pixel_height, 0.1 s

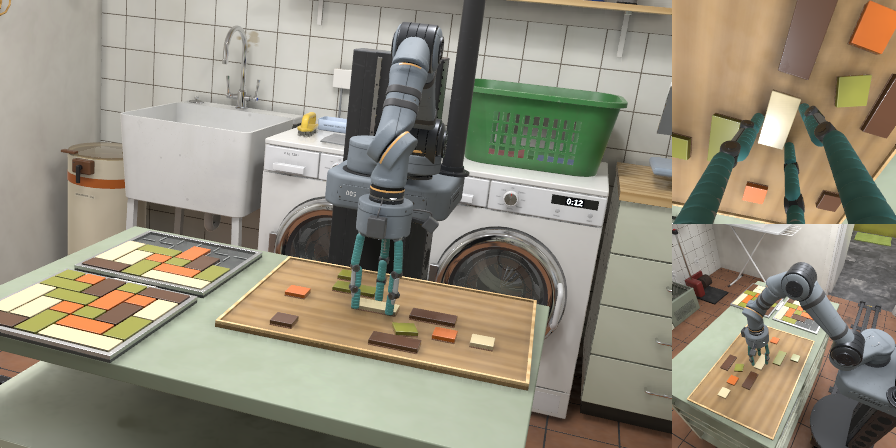R 124 545 1403, 0 100 1, 70 0 -72, 59. Camera 573, 3 27 96, 100 -9 0

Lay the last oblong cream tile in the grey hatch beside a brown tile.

R374300028500500500490
